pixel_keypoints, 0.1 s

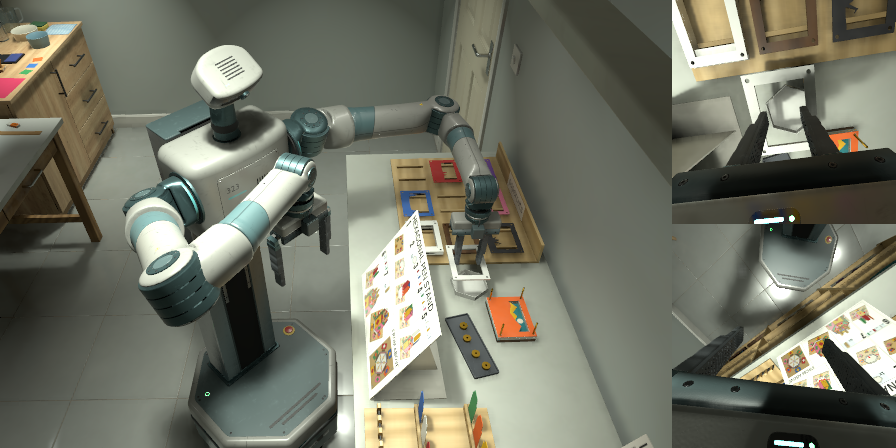R -76 91 1237, 2 75 67, 71 -48 52, 128. L 385 103 1567, 2 75 66, 100 -2 -1, 51. Base. Camera 1227, -3 -75 -67

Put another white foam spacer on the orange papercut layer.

R463500500442583500489533500 L653527468660572469632574469 B500500500
